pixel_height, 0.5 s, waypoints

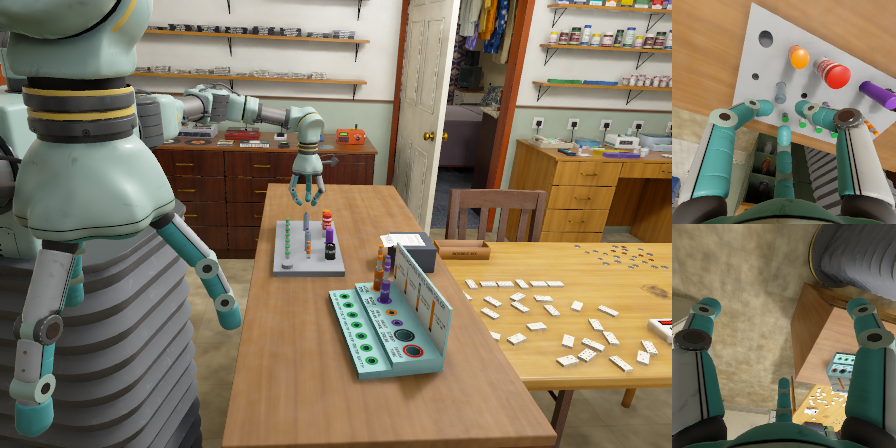R -154 211 289, 0 100 0, 17 0 99, 142, tips 0 -82 147, 71 41 147, -71 41 147. L -69 471 1353, 0 100 -1, 85 -1 -53, 30, tips 0 23 147, 20 -11 147, -20 -11 147. Base. Camera 592, 2 37 93, 100 -4 0

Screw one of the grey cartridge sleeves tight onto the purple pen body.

R117331381 L305201113500500500499t500499500i500500500m500500500 B500500500
